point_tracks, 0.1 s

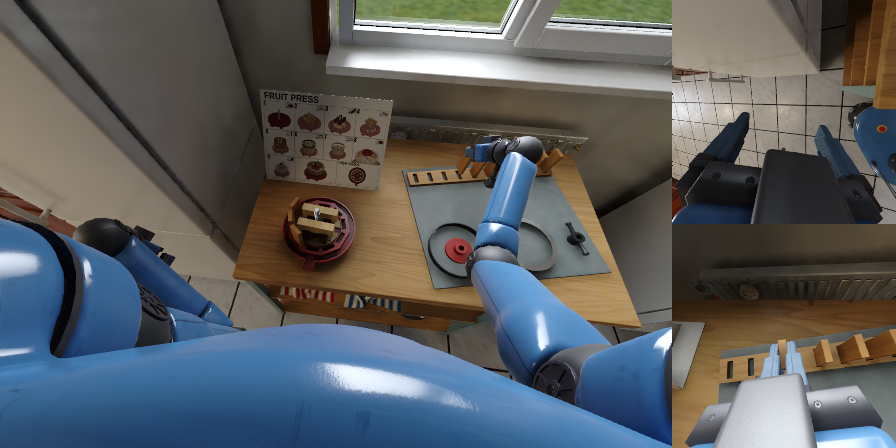R 445 -236 853, -8 -27 96, 99 -10 5, 11. L -476 71 663, -30 20 93, 87 46 18, 94. Base. Camera 785, 0 -47 -88
0: (495.0, 151.2, 0.738)
1: (466.2, 151.4, 0.852)
2: (475.2, 150.7, 0.854)
10: (127.6, 245.2, 0.551)
11: (170.4, 260.6, 0.674)
12: (125.8, 240.7, 0.653)
base: (0.000, 0.000, 0.000)

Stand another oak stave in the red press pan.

0: (491.7, 145.8, 0.709)
1: (461.0, 147.2, 0.822)
2: (466.8, 146.1, 0.824)
10: (127.4, 245.3, 0.551)
11: (170.3, 260.6, 0.674)
12: (125.7, 240.8, 0.653)
